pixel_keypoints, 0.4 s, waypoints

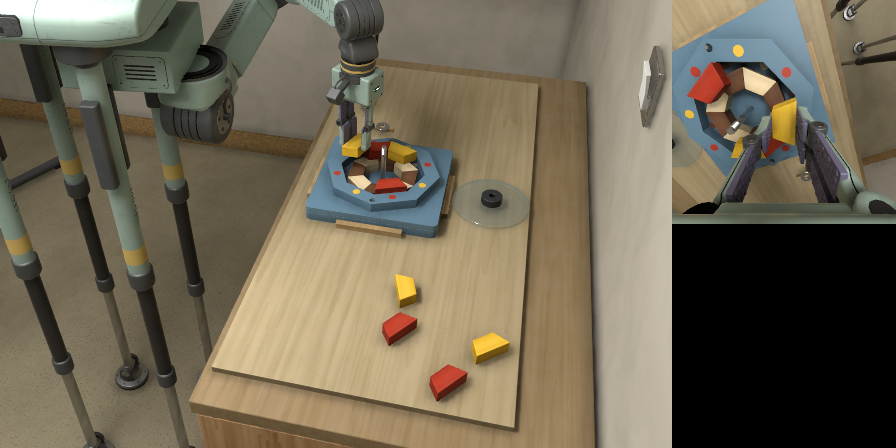R 41 -169 1426, 1 76 65, -81 -38 46, 29. Base. Camera 1771, 0 -76 -65

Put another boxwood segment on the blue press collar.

R521292503528378504512368501 B500500500
